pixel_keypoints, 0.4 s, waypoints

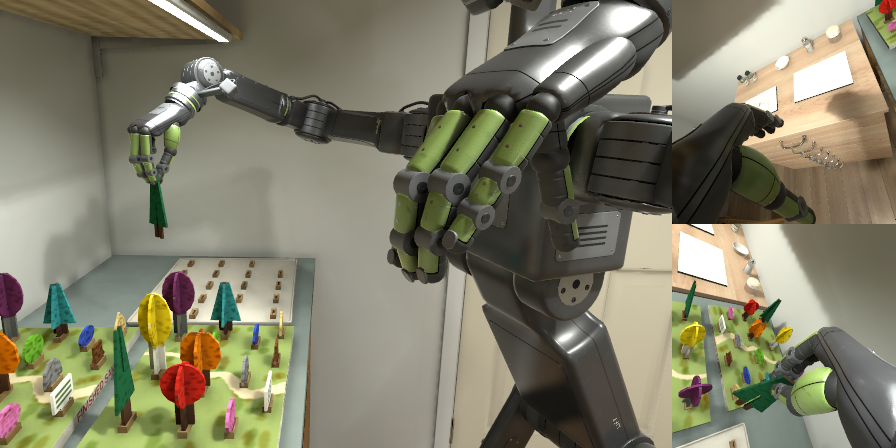R -327 -87 877, -9 99 13, -59 5 -81, 0, tips 16 41 124, 24 54 125, 7 53 125, -10 42 56, -22 42 51. L 95 11 295, -2 97 24, 93 -7 36, 96, tips 15 12 123, 21 -106 124, 4 -106 125, -13 -107 122, -28 -104 102. Base. Camera 1282, 2 -97 -24

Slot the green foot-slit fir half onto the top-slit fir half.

R302328320306447325297448317t505539477i495479489m497480487r500500500l500500500 L676210498725514498571537498 B500500500
